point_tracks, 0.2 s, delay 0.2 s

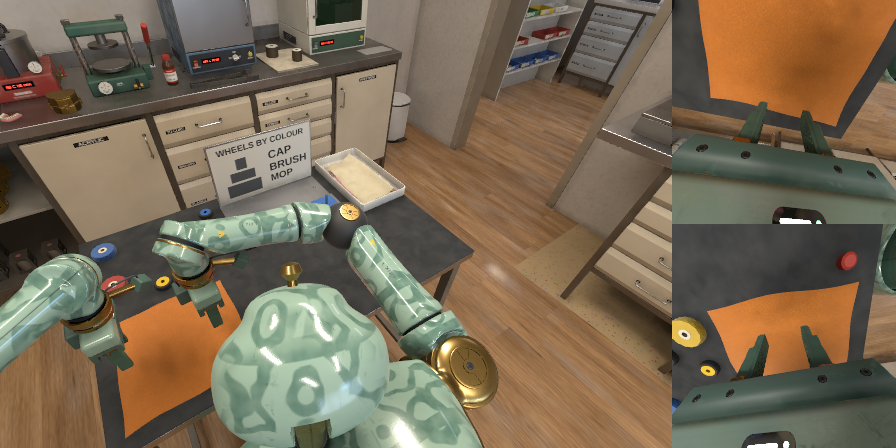R -260 183 706, -2 72 69, 56 58 -59, 46. L -403 240 636, -3 73 68, 55 58 -60, 46. Base. Camera 691, 2 -73 -68
0: (195.8, 274.9, 0.622)
1: (205.8, 298.8, 0.725)
2: (216.7, 322.1, 0.686)
10: (92.1, 315.6, 0.554)
11: (124.7, 364.8, 0.616)
12: (118.6, 336.6, 0.656)
base: (0.000, 0.000, 0.000)

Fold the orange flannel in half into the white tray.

0: (202.3, 284.6, 0.651)
1: (210.8, 306.6, 0.753)
2: (221.2, 329.5, 0.714)
10: (103.9, 323.7, 0.584)
11: (133.8, 369.8, 0.646)
12: (127.5, 342.5, 0.686)
